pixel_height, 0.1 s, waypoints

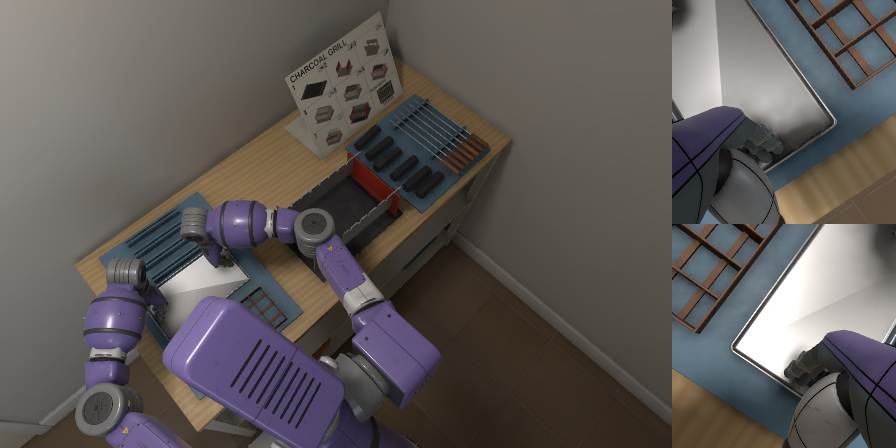R -266 1154 512, 53 71 47, -53 70 -48, 96, tips 16 -12 123, 21 105 124, 4 106 125, -12 107 121. L -499 1154 301, -52 71 -48, -52 -71 -47, 96, tips 15 12 123, 21 -106 124, 4 -106 125, -13 -107 122. Base. Camera 1222, 1 89 46, 100 -1 0

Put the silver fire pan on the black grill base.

R241245065500501501500t500500500i500500500m500500501r500500500 L135325067500500500500t500500500i500501500m501500500r500501500
